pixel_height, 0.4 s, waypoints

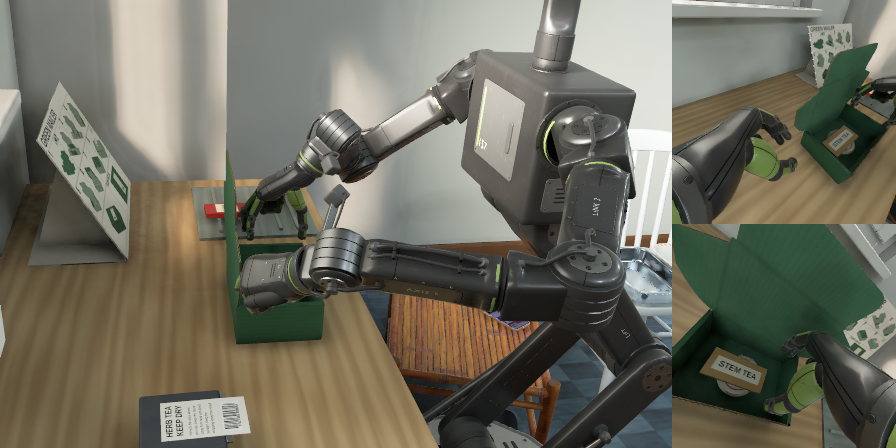R -68 602 1234, 1 100 0, -100 1 -7, 80, tips 15 0 124, 24 95 126, 6 94 125, -10 41 66, -21 40 59. L -50 565 956, 9 77 63, 99 0 -14, 28, tips 15 -25 125, 24 -68 125, 6 -69 126, -10 -40 66, -21 -39 60. Base. Camera 739, 3 42 91, 100 -7 0

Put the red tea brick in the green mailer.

R272197150501551500501t500499500i500501500m500501500r500500499l500500500 L275290174500500500501t500500500i500499501m500500500r500500499l500500500 B500500500
